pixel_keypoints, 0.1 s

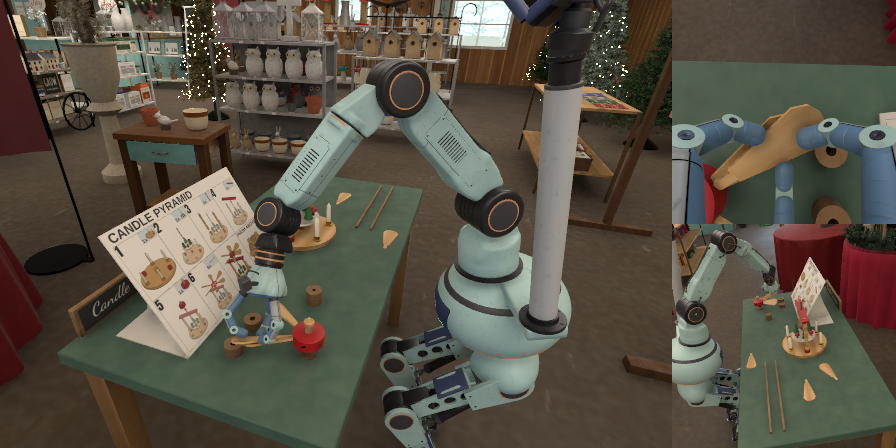R -165 232 749, -18 98 -10, -71 -6 70, 34, tips 0 -27 132, 18 11 130, -23 13 132. Base. Camera 624, 2 -88 -47

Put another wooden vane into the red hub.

R432582502425675510415668494t500506499i496498499m507492497
